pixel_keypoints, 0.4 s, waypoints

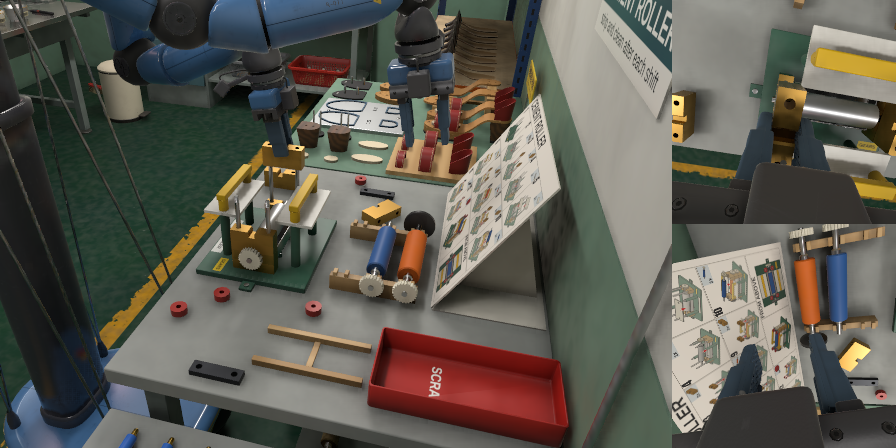R 146 -141 870, 17 86 49, -96 3 29, 45. L -103 -150 1057, 17 85 49, -24 52 -82, 22. Base. Camera 1467, 3 -84 -54

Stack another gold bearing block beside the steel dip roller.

R583256500 L433325521445416526449407515 B500500500
